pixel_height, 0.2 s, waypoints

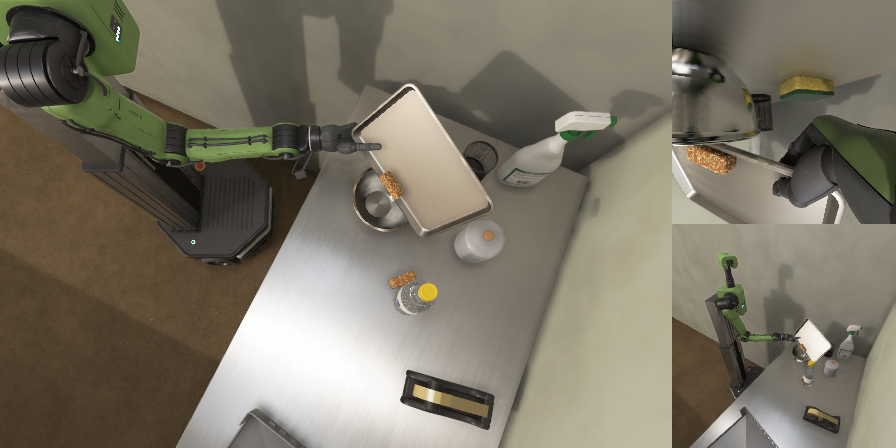R 107 866 419, 75 -54 -37, 65 56 51, 0, tips 15 41 124, 21 54 126, 4 52 125, -12 50 122. Camera 1024, 1 97 26, 100 -1 0

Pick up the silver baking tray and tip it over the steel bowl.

R377144159499500499501t502539476i498470483m501489494r501495498
